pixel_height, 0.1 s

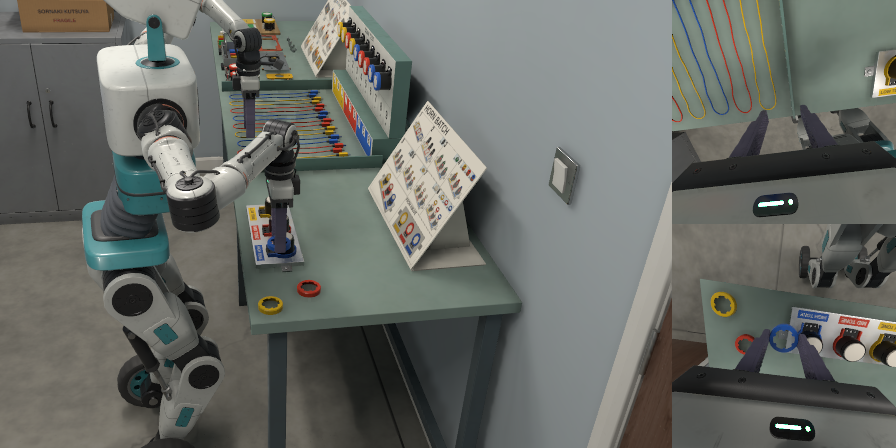R -93 854 1382, 0 100 -1, -18 1 98, 53. L -214 805 1910, 0 100 0, 20 0 -98, 60. Base. Camera 937, 2 50 86, 100 -5 0

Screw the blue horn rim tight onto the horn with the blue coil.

R280232082501456500490 L248128131
